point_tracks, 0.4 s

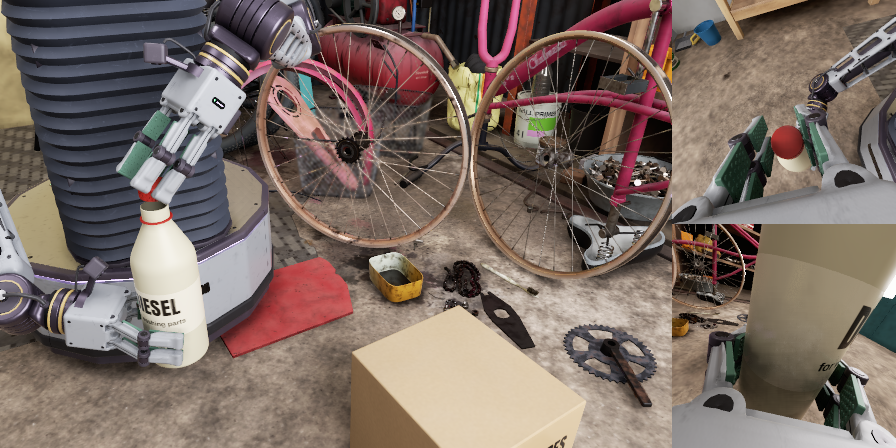R -220 146 767, 99 15 9, 0 49 -87, 79. L -227 -59 653, -55 83 -3, -61 -38 70, 38. Camera 803, 0 -87 -49
0: (94.9, 314.3, 0.756)
1: (189.1, 303.7, 0.810)
2: (171.9, 349.6, 0.723)
10: (203.6, 93.1, 0.656)
11: (139.8, 167.1, 0.673)
12: (157.3, 182.4, 0.633)

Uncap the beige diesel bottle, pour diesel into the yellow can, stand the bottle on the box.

0: (94.7, 313.8, 0.756)
1: (188.1, 305.7, 0.804)
2: (173.0, 346.1, 0.728)
10: (262.3, 88.6, 0.666)
11: (203.5, 168.0, 0.664)
12: (229.5, 178.3, 0.637)
